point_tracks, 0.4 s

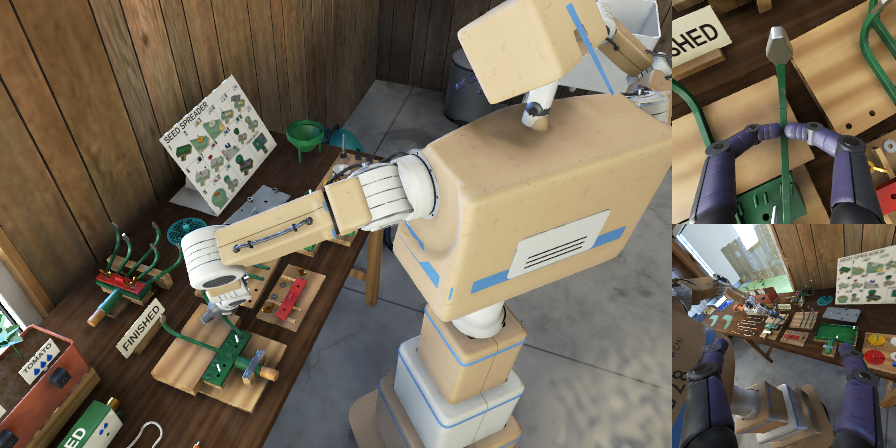R 317 -321 1176, -86 50 8, -9 -32 94, 126, tips 0 -74 146, 0 74 147. L -305 229 1305, -34 38 86, 70 -50 50, 2, tips 0 9 130, 0 -10 131. Base. Camera 1955, -1 -71 -71
0: (516.6, 58.8, 1.166)
1: (482.1, 87.8, 1.107)
2: (460.4, 83.8, 1.245)
3: (0.000, -0.074, 0.146)
4: (0.000, 0.074, 0.147)
10: (224.5, 300.0, 1.201)
11: (220.8, 308.8, 1.310)
12: (213.8, 313.8, 1.299)
13: (0.000, 0.009, 0.130)
14: (0.000, -0.010, 0.131)
base: (0.000, 0.000, 0.000)

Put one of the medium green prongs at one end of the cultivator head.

0: (516.5, 58.8, 1.166)
1: (482.1, 87.8, 1.107)
2: (460.3, 83.9, 1.245)
10: (224.6, 301.3, 1.204)
11: (220.5, 310.2, 1.312)
12: (214.2, 314.8, 1.302)
13: (0.000, -0.008, 0.118)
14: (0.000, 0.017, 0.110)
